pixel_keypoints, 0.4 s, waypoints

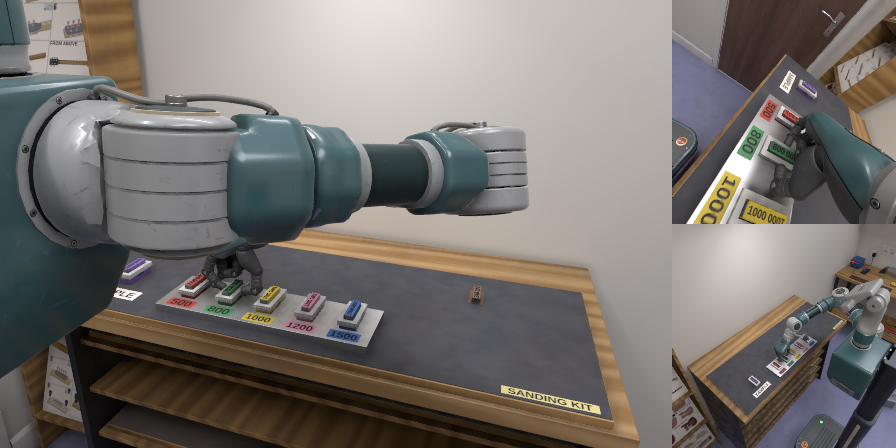R -179 121 866, -4 94 33, -94 -15 31, 17, tips 17 23 107, 18 65 108, 6 45 65, -10 43 57, -22 41 52. Base. Camera 456, 1 -93 -36

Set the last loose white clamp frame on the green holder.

R395506500407605499387598501t500499500i500501500m500500500r499499501l501499501 B500501500
